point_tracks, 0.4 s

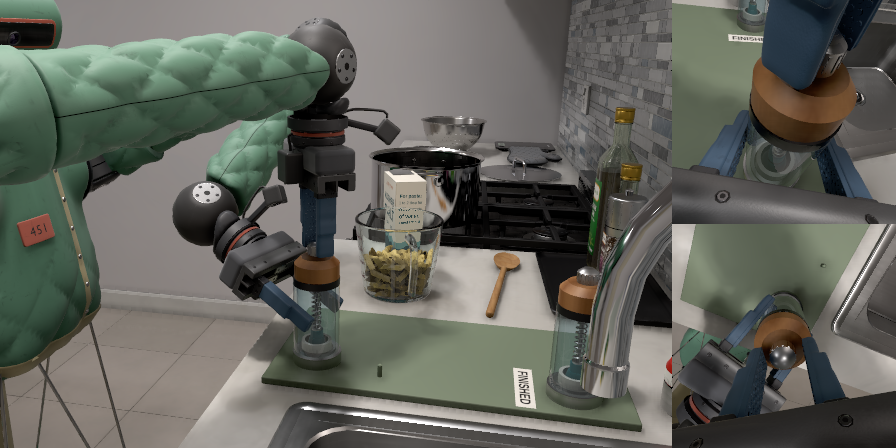R -22 22 774, -1 96 28, 41 26 -88, 34. L -22 108 798, 74 59 -33, -54 23 -81, 57. Camera 1311, 1 -96 -28
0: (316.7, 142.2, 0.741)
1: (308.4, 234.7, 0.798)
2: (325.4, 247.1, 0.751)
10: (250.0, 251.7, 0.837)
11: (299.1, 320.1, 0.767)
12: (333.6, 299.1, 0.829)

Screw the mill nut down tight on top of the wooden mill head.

0: (316.7, 142.7, 0.742)
1: (312.4, 237.7, 0.788)
2: (321.1, 244.4, 0.762)
10: (250.2, 252.7, 0.838)
11: (301.7, 319.6, 0.772)
12: (331.7, 301.3, 0.826)
